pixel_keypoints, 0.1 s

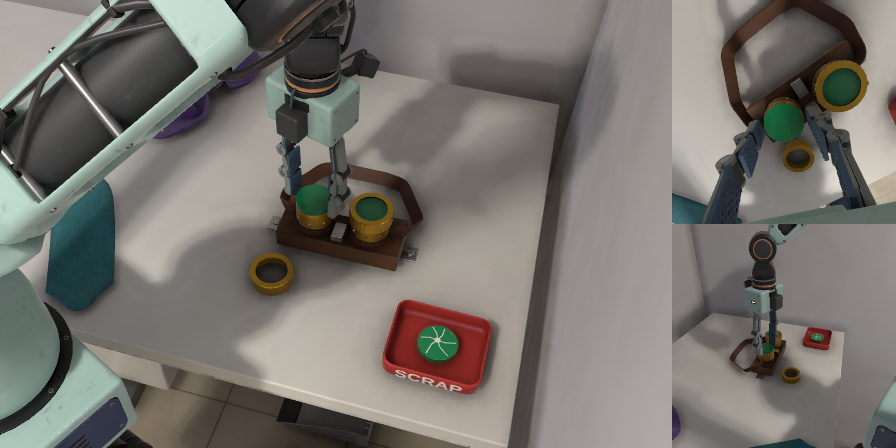R -28 -45 993, -1 65 76, 81 45 -37, 57. Base. Camera 816, 1 -65 -76

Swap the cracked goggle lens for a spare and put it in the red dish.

R474329482449413486504458481 B500500500
